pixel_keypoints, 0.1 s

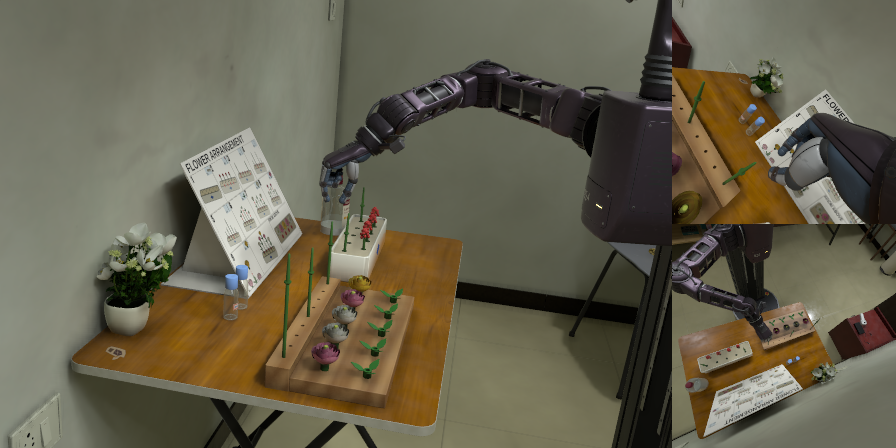R -2 -52 1426, -16 94 30, -98 -10 -18, 8, tips 12 24 104, 13 54 105, 5 36 62, -9 34 55, -18 33 50. Base. Camera 616, 7 -95 -31

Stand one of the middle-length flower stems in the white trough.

R505386494503475494489473494t500500500i500500500r500500500l500500500 B500500500
